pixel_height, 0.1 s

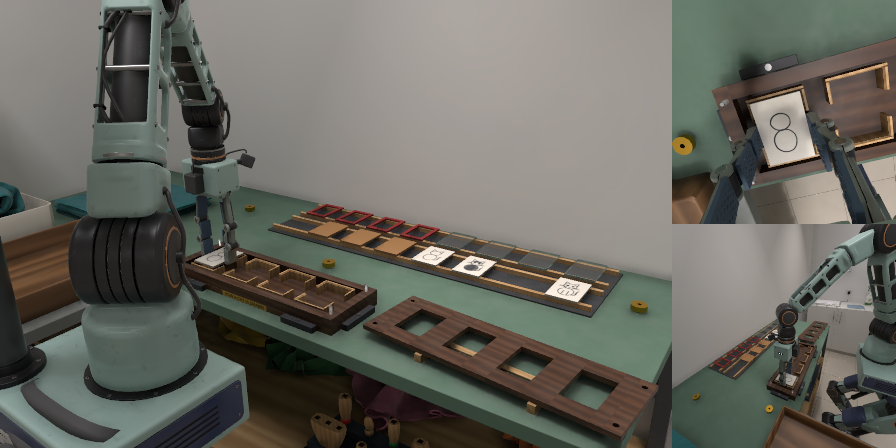R -247 461 1118, 0 100 0, 79 0 -61, 55. Base. Camera 512, -1 35 94, 100 3 0

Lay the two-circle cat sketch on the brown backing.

R218251046500500500492
